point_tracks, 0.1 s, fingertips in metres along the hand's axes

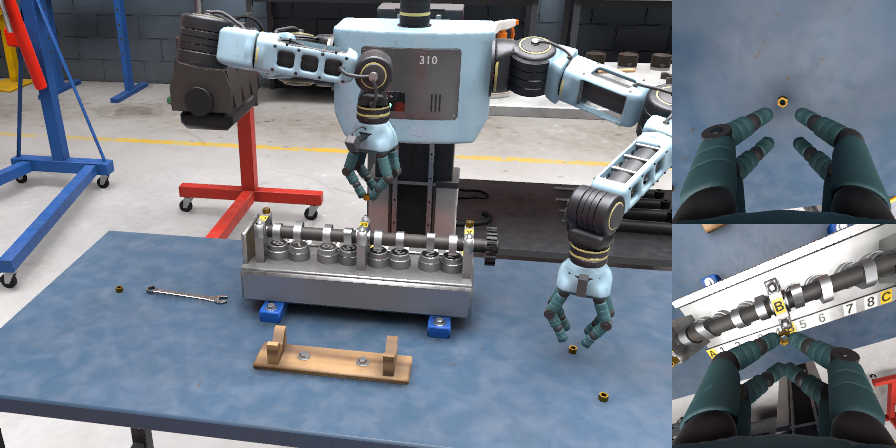R 67 -65 1342, 1 91 42, -87 -20 45, 7, tips 19 -11 130, 19 12 130, -19 6 127, -19 -5 128. L 401 179 1202, 0 91 41, 92 16 -37, 22, tips 19 19 131, 19 -19 131, -19 -19 131, -19 18 131. Base. Camera 1516, -1 -91 -41
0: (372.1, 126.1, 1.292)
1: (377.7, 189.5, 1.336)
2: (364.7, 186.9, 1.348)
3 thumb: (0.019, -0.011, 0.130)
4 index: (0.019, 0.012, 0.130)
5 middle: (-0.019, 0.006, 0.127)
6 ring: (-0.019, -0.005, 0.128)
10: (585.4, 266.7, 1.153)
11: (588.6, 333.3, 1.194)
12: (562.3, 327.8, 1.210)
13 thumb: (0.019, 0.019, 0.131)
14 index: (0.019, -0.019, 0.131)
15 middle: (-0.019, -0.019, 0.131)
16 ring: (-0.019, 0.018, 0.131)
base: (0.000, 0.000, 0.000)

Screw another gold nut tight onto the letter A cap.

0: (371.9, 127.1, 1.292)
1: (375.8, 190.1, 1.338)
2: (366.2, 188.2, 1.347)
3 thumb: (0.019, 0.002, 0.124)
4 index: (0.019, -0.010, 0.118)
5 middle: (-0.019, -0.009, 0.119)
6 ring: (-0.019, 0.009, 0.120)
10: (585.0, 268.0, 1.154)
11: (588.2, 334.5, 1.195)
12: (562.1, 329.0, 1.211)
14 index: (0.019, -0.019, 0.132)
16 ring: (-0.019, 0.019, 0.131)
